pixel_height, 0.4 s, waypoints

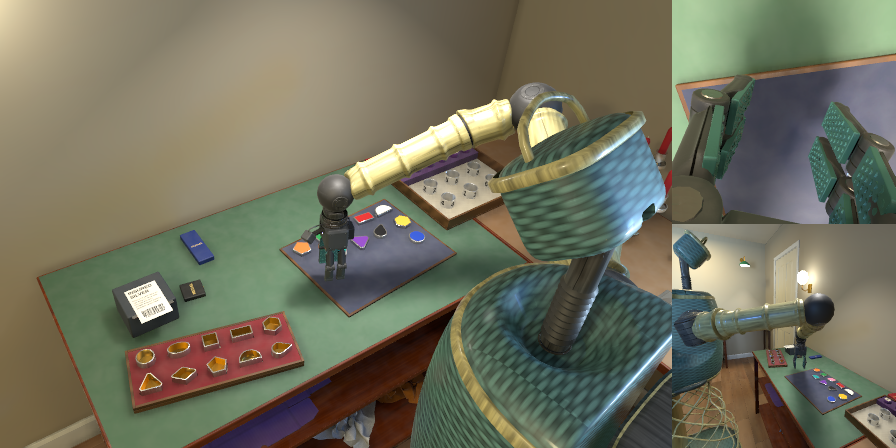R 37 1073 1105, 0 100 -1, -24 1 97, 55. Camera 1156, 3 65 76, 100 -4 0

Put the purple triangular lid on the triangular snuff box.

R343248082501561499500
